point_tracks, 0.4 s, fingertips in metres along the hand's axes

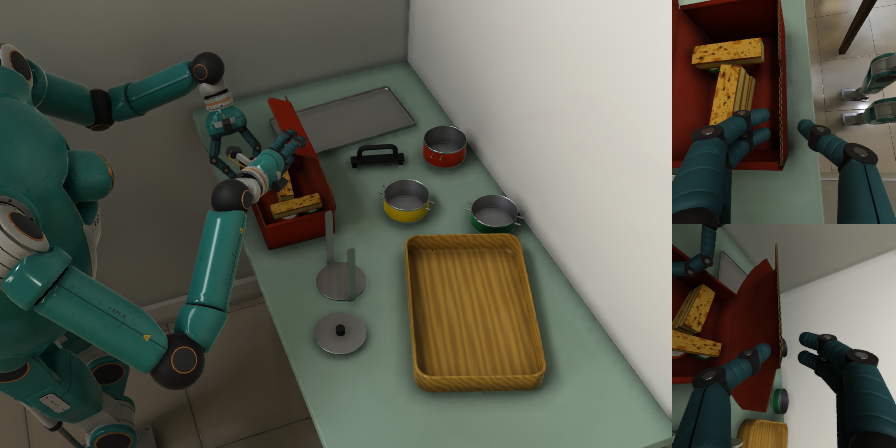R -87 -145 1724, 42 -43 80, 36 -73 -58, 30, tips 0 -23 146, 12 24 146, -12 23 147. L -210 -120 1939, 28 92 28, -95 31 -5, 29, tips 0 24 145, 12 -23 147, -12 -22 146. Base. Camera 2151, -2 -70 -71
0: (261.8, 173.4, 1.628)
1: (287.0, 159.7, 1.739)
2: (295.3, 140.3, 1.710)
3 thumb: (0.000, -0.023, 0.146)
4 index: (0.012, 0.024, 0.146)
5 middle: (-0.012, 0.023, 0.147)
10: (223.7, 118.1, 1.905)
11: (230.3, 172.7, 1.938)
12: (251.4, 165.9, 1.940)
13 thumb: (0.000, 0.024, 0.145)
14 index: (0.012, -0.023, 0.147)
15 middle: (-0.012, -0.022, 0.146)
base: (0.000, 0.000, 0.000)

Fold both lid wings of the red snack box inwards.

0: (269.0, 161.6, 1.593)
1: (288.1, 159.0, 1.711)
2: (303.5, 141.2, 1.689)
4 index: (0.012, 0.023, 0.146)
5 middle: (-0.012, 0.023, 0.146)
10: (227.3, 80.3, 1.895)
11: (236.9, 135.4, 1.928)
12: (257.7, 127.5, 1.930)
base: (0.000, 0.000, 0.001)
